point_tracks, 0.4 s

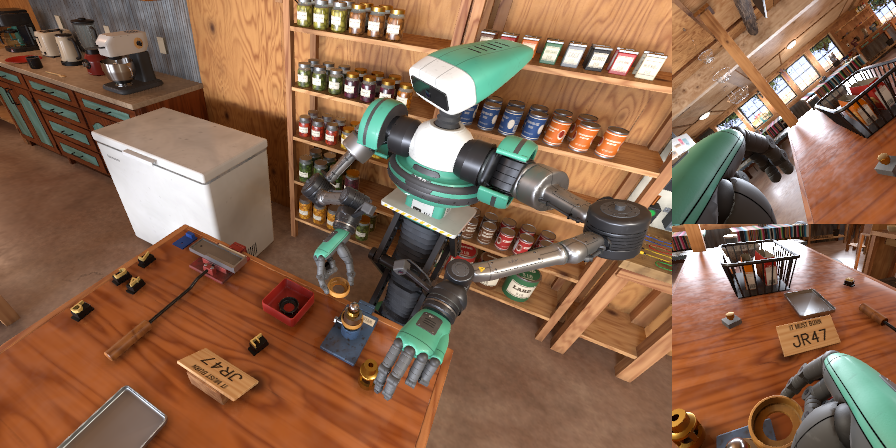R 4 150 823, 22 97 6, -90 23 -38, 33, tips 16 13 124, 15 78 126, 7 45 63, -10 43 56, -22 42 51. L 92 266 561, -39 91 13, 46 7 89, 46, tips 15 -16 124, 24 -77 125, 6 -77 125, -10 -40 66, -22 -39 59. Base. Camera 794, 6 -78 -62
0: (325.8, 236.7, 0.815)
1: (346.2, 280.5, 0.833)
2: (327.0, 286.9, 0.813)
3: (0.016, 0.013, 0.124)
4: (0.015, 0.078, 0.126)
5: (0.007, 0.045, 0.063)
6: (-0.010, 0.043, 0.056)
7: (-0.022, 0.042, 0.051)
10: (419.6, 318.6, 0.545)
11: (395.3, 374.2, 0.590)
12: (383.1, 388.0, 0.531)
13: (0.015, -0.016, 0.124)
14: (0.024, -0.077, 0.125)
15: (0.006, -0.077, 0.125)
16: (-0.010, -0.040, 0.066)
17: (-0.022, -0.039, 0.059)
base: (0.000, 0.000, 0.000)

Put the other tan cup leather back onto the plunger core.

0: (331.8, 232.6, 0.840)
1: (349.1, 276.0, 0.855)
2: (336.0, 280.4, 0.841)
3: (0.016, 0.022, 0.123)
4: (0.016, 0.069, 0.125)
7: (-0.022, 0.042, 0.050)
10: (419.5, 318.5, 0.545)
11: (395.2, 374.2, 0.590)
12: (383.1, 387.9, 0.532)
16: (-0.010, -0.040, 0.065)
